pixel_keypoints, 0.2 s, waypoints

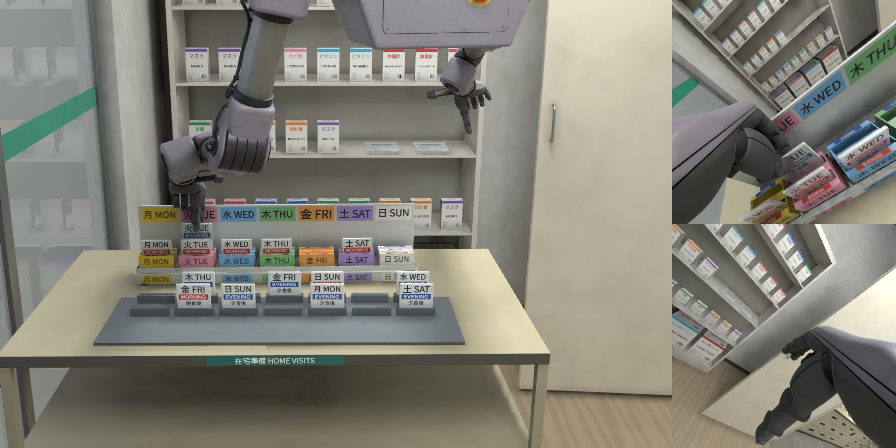R 368 -293 2264, 31 74 60, 17 -66 73, 96, tips 15 -12 123, 26 105 124, 5 106 125, -16 106 122, -40 102 103. L -321 1 1904, -2 93 37, 3 37 -93, 0, tips 15 -39 124, 21 -54 125, 5 -54 125, -12 -43 56, -28 -40 51. Base. Camera 700, 0 -95 -30

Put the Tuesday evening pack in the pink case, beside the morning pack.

R623285500 L359437503360513501363507504t502486495i499508497m500505498r500500500l500501501 B500500500
